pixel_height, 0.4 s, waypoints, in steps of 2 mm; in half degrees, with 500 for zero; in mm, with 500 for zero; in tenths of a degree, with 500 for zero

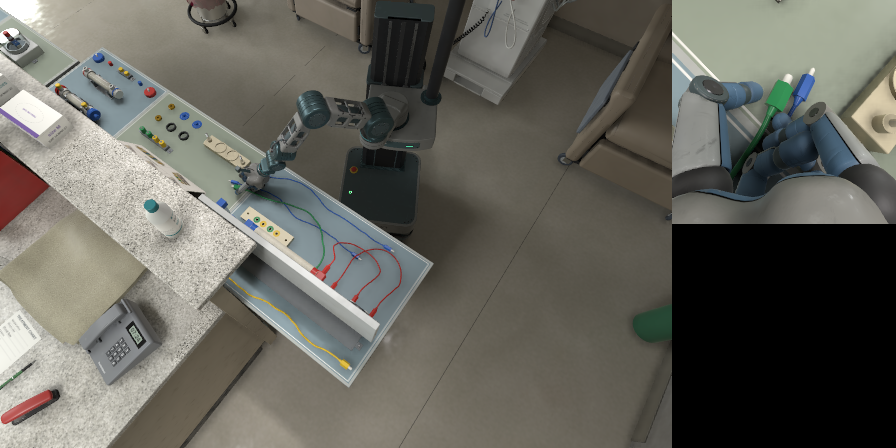R -436 1456 847, -65 76 1, 43 36 83, 21, tips 0 -45 158, -17 0 124, 0 -5 145, 23 0 95. Base. Camera 2247, -3 91 41, 100 3 0

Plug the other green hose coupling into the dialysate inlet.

R243183393500500500485i497500496m500495496r501500504 B500500500
